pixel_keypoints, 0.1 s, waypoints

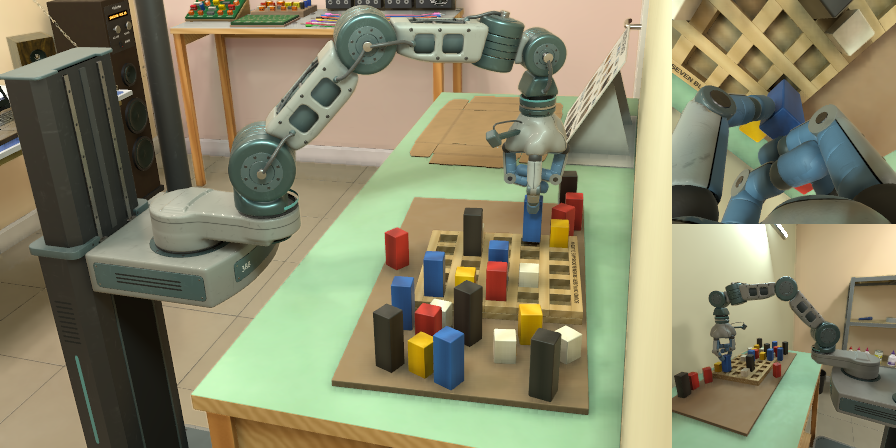R 350 -45 1380, 7 90 42, 25 -43 87, 28, tips 0 -25 158, -16 0 128, 0 22 157, 22 0 96. Base. Camera 1536, -7 -90 -42

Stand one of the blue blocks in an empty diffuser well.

R697370501694471506694459497t500504498i496500496m500493497r501500502 B500500500
